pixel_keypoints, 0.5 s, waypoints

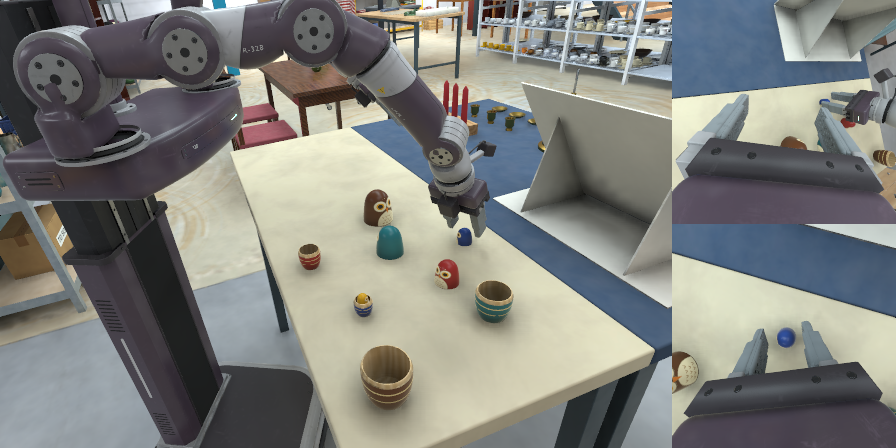R 261 0 827, 37 60 71, 71 30 -63, 49. L 154 -245 956, 70 71 12, -7 23 -97, 94. Base. Camera 487, -10 -86 -51

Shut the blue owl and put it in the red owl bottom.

R618446508613497506644513506 L529284500567341500563342500 B500501500
